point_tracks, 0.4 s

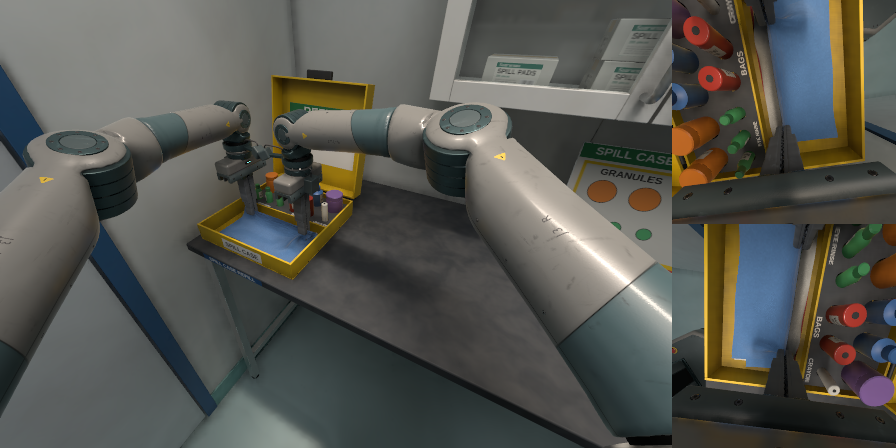R -85 12 715, 0 81 59, 50 -51 70, 2. L -246 -42 789, 0 81 59, -50 51 -70, 2. Base. Head -2 36. Camera 478, 0 -81 -59
0: (299.2, 187.6, 0.644)
1: (300.3, 229.9, 0.707)
2: (305.2, 225.5, 0.722)
10: (242.5, 170.6, 0.718)
11: (248.2, 210.3, 0.781)
12: (253.6, 206.7, 0.797)
base: (0.000, 0.000, 0.000)
head: (-0.036, 0.629)

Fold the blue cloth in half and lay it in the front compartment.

0: (300.9, 189.3, 0.652)
1: (302.2, 230.7, 0.716)
2: (306.6, 226.7, 0.730)
10: (244.4, 172.1, 0.727)
11: (250.1, 211.0, 0.791)
12: (254.9, 207.7, 0.805)
